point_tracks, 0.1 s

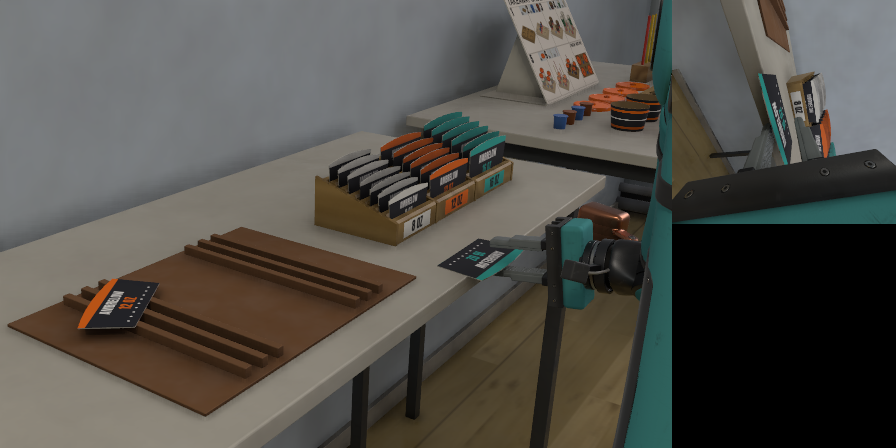R 227 45 1129, -82 -6 57, -11 -96 -26, 30. Camera 430, 2 -94 -34
0: (587.2, 263.6, 1.060)
1: (501.4, 272.8, 1.135)
2: (499.5, 238.2, 1.122)

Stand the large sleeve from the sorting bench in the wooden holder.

0: (586.3, 265.0, 1.061)
1: (499.9, 262.1, 1.132)
2: (499.4, 248.3, 1.126)
